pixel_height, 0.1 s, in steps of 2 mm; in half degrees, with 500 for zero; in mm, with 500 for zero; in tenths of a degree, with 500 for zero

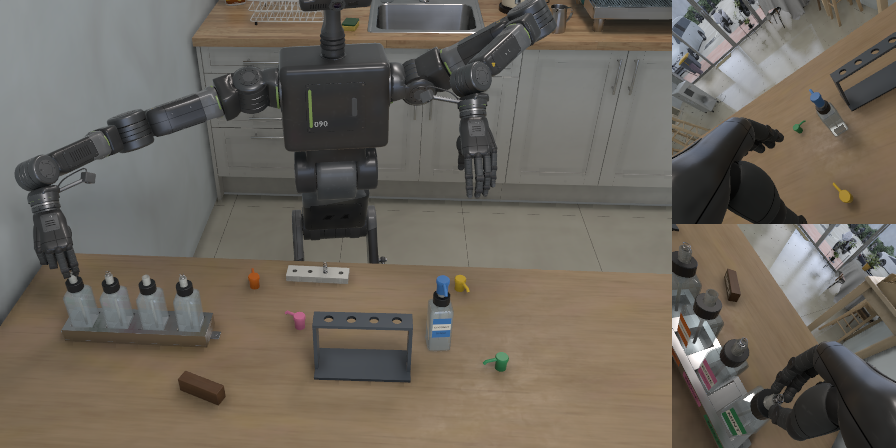R -616 957 1208, -1 100 -1, 40 -1 -92, 9, tips 15 35 125, 24 60 125, 6 58 125, -10 41 61, -21 40 55. L 279 827 1346, 0 100 0, -7 0 100, 96, tips 15 12 123, 21 -106 124, 4 -106 125, -13 -107 122, -28 -104 102. Base. Camera 2014, -1 57 82, 100 2 0

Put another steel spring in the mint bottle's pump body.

R069268528500500500517t500492500i500507500m501513501r500499503l500500502 L466178594 B500500500
